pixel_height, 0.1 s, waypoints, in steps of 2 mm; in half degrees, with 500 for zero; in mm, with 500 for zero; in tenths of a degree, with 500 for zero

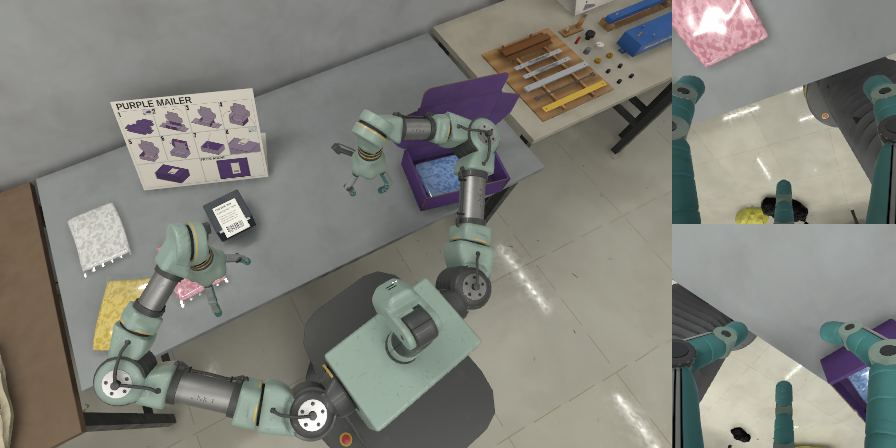R 83 964 588, 0 100 0, 81 0 59, 73, tips 0 -44 147, 38 22 147, -38 22 147. L -295 963 309, 0 100 0, 80 0 59, 142, tips 0 82 147, 71 -41 147, -71 -41 147. Base. Camera 1978, 0 90 43, 100 0 0

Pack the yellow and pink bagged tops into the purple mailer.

R365183507500501500501t500500500i501500500m500499500 L217279507t500500500i499501500m500500500 B511558512
